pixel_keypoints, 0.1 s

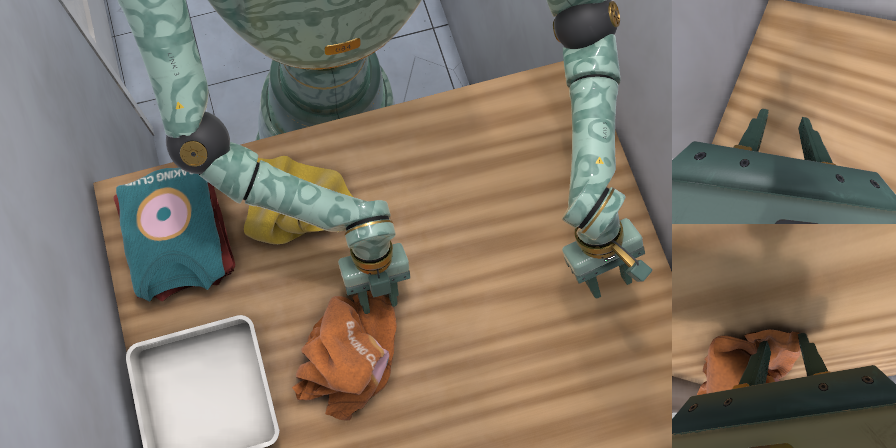R 77 139 1288, 13 66 74, 97 -26 6, 40. L 456 98 1200, 39 58 71, -89 43 13, 44. Base. Camera 1302, -1 -25 -97

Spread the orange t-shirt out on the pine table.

R536554502525623502560609502 L762525500 B500500500
